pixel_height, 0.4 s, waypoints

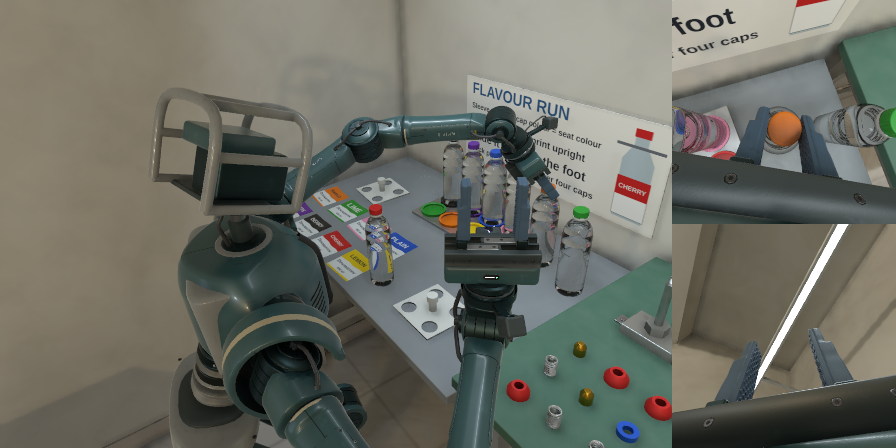R 145 284 488, 0 -100 1, 98 0 -19, 50. L 417 581 975, 57 82 -1, -2 0 -100, 30. Base. Camera 788, -7 53 85, 99 13 0

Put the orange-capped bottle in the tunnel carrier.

R493190504 L545180228500500500470
